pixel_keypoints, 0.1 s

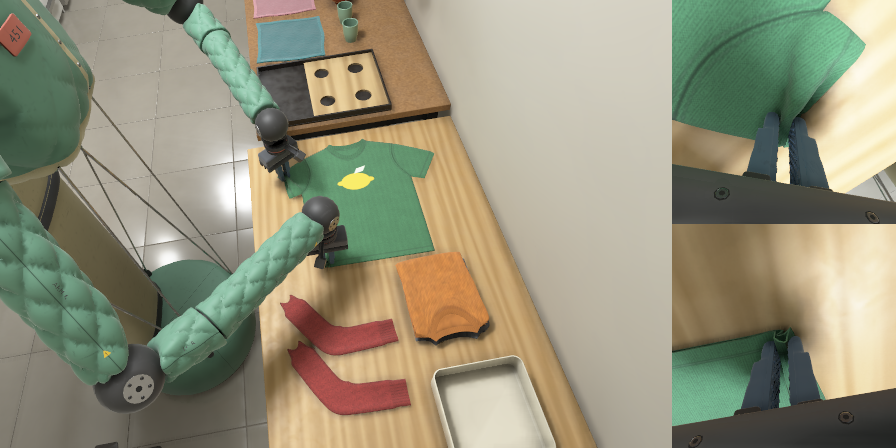R -22 95 1215, 7 55 83, -99 17 -3, 9. L -159 -149 1388, 7 56 83, -74 58 -33, 11. Base. Camera 1073, -6 -55 -83

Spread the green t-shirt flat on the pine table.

R487517501494551501486553502 L441386502445429503450424501 B500500500
